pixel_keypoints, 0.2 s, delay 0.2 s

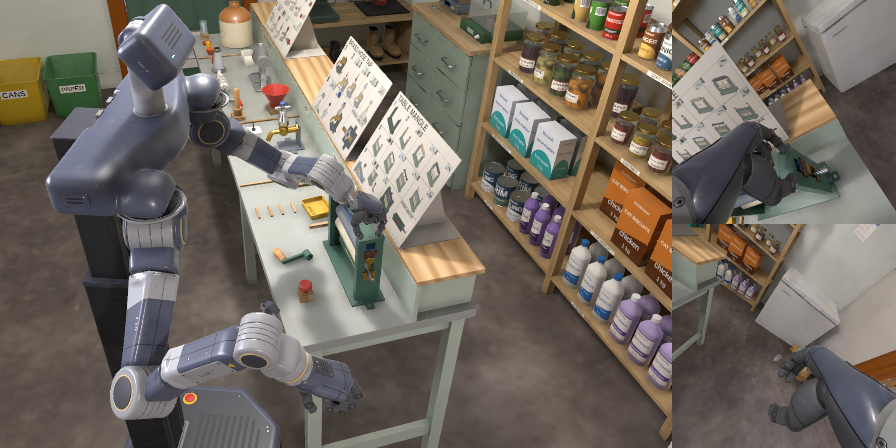R -14 320 1098, -2 79 61, 98 -11 17, 40, tips 15 20 124, 23 74 125, 6 75 125, -10 40 66, -21 39 59. L 81 24 1602, -2 79 61, -90 26 -36, 18, tips 16 -28 122, 18 -79 125, 7 -44 68, -10 -41 60, -21 -40 55. Base. Camera 1243, 2 -79 -61

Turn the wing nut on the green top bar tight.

R491699500474770500506762500t500500500i500501500r500500500l499500500 L539445502532503504540501501t500492499i499518497m500500495r500499496l500499497 B500500501
